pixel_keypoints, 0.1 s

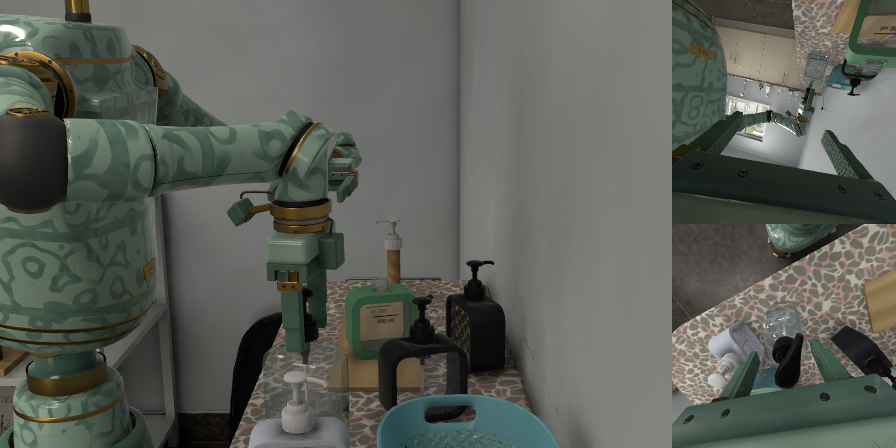R -34 121 968, 4 97 23, 29 -23 93, 70. L -49 -50 1391, -26 39 -89, 96 2 -27, 110. Base. Camera 1260, -3 -97 -22

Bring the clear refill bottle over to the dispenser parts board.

R465509502457679502482639502 L489419500 B500500500
